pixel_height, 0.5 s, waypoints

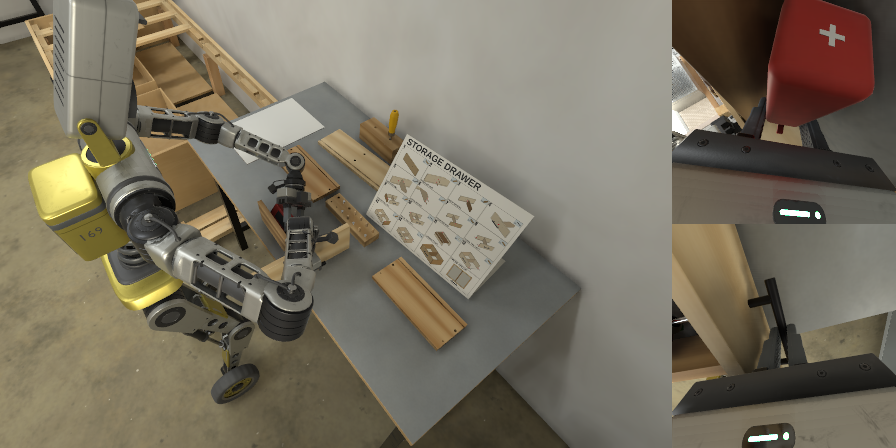R -88 945 531, 0 100 0, 55 0 -84, 11. L -135 952 692, -2 51 -86, 62 68 39, 42. Base. Camera 1001, 0 80 60, 100 0 0

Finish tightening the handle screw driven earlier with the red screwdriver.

R305271056500500500489 L290221060500500500460 B500500500
